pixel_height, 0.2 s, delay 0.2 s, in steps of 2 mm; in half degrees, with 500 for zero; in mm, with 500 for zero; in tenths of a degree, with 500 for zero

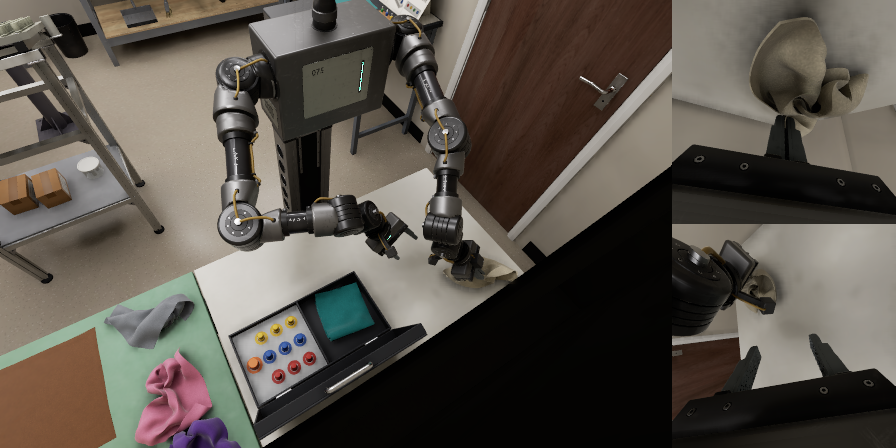R 240 873 497, 68 74 4, -60 59 -54, 68. L 480 944 444, 69 71 -12, 34 -17 92, 2. Base. Camera 1835, 4 84 55, 100 -5 0

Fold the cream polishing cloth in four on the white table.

R409249477500500500490 L481271450500498509498 B500500500
